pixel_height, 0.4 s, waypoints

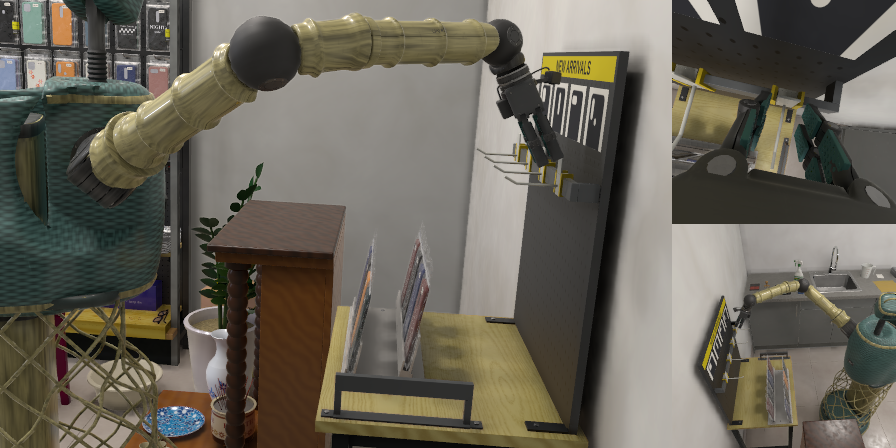R 419 167 1414, 48 88 -2, -12 4 -99, 43. Base. Camera 717, 1 23 97, 100 -5 0

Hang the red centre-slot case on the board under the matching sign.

R511146555543557502500 B500500500
